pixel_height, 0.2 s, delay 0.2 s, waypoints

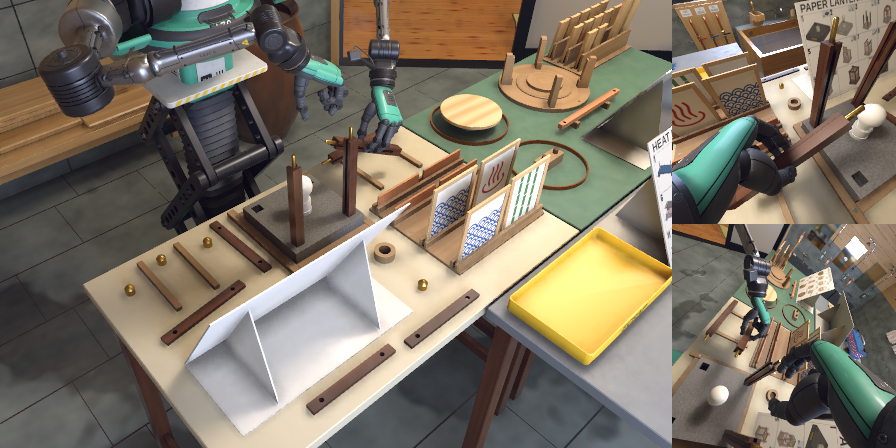R -32 643 1033, -3 100 0, 85 2 52, 38, tips 15 21 125, 23 73 125, 6 73 125, -10 40 66, -21 39 59. L 74 846 1212, -45 87 -20, -54 -9 84, 16, tips 16 -33 124, 23 -64 124, 3 -64 124, -10 -40 66, -22 -39 59. Base. Camera 980, 0 67 74, 100 -1 0

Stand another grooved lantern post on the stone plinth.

R352077358500524498500t500500500i500500500m500500500r500500499l500500500 L359141170472511553486t501485495i499507498m501506498r500500500l500501500 B500500500
